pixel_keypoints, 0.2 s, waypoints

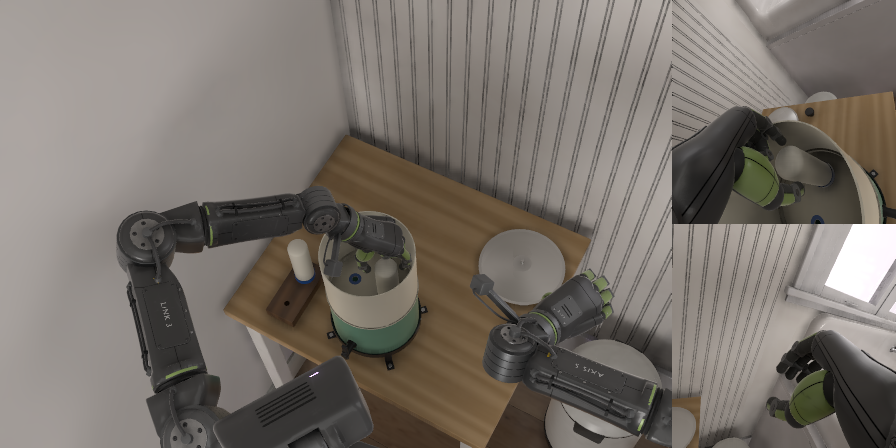R 373 108 1376, 30 0 95, 78 -57 -25, 31, tips 15 24 125, 21 70 125, 4 70 125, -13 70 122, -27 72 109. L 92 80 1634, 9 51 85, -99 9 6, 33, tips 15 -13 124, 15 -80 125, 6 -44 74, -10 -41 65, -21 -39 59. Base. Camera 1771, -10 -50 -86

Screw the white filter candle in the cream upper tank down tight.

R730609500719614501749586500t500499500i500500500m501499499r500500500l500500500 L545514500534568498563555502t500501500i500499500m500500500r500501501l500500500 B500500500
